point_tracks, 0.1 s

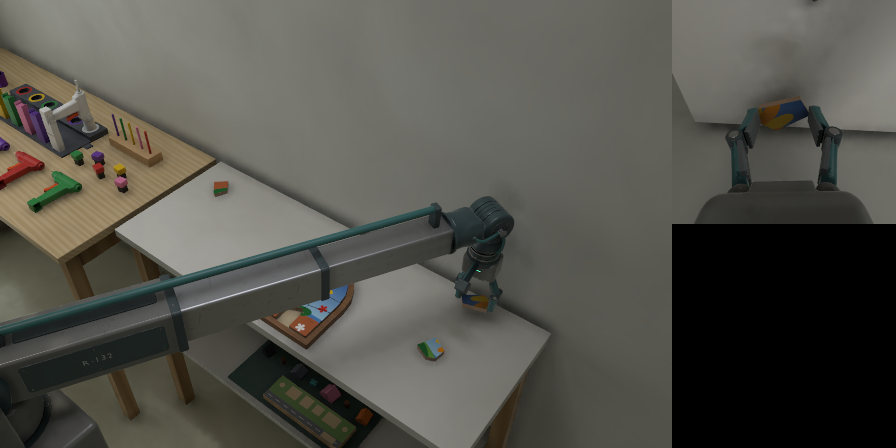R 305 161 1414, 2 75 66, -84 -35 42, 62. Base. Camera 1116, -2 -75 -66
0: (482.0, 257.9, 1.335)
1: (492.5, 304.5, 1.397)
2: (457.7, 289.6, 1.431)
base: (0.000, 0.000, 0.000)

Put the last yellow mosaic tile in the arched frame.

0: (448.9, 247.9, 1.349)
1: (457.5, 296.6, 1.408)
2: (430.1, 278.3, 1.450)
